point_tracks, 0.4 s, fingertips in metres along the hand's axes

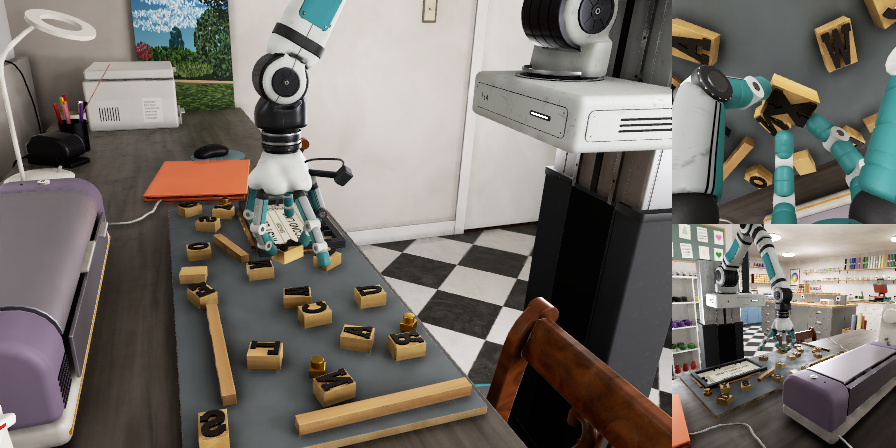R -83 27 857, -1 93 37, -95 11 -30, 42, tips 0 -30 147, 105 -34 135, 17 24 147, -16 22 146, -105 -34 135. Base. Camera 436, 1 -93 -37
0: (281.4, 167.1, 0.813)
1: (302.1, 237.4, 0.866)
2: (264.5, 241.9, 0.848)
3 thumb: (0.000, -0.030, 0.147)
4 index: (0.105, -0.034, 0.135)
5 middle: (0.017, 0.024, 0.147)
6 ring: (-0.016, 0.022, 0.146)
7 little: (-0.105, -0.034, 0.135)
base: (0.000, 0.000, 0.000)

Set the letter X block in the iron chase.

0: (275.0, 157.5, 0.915)
1: (293.4, 223.1, 0.958)
2: (261.4, 221.9, 0.962)
3 thumb: (0.000, -0.028, 0.146)
5 middle: (0.016, 0.021, 0.146)
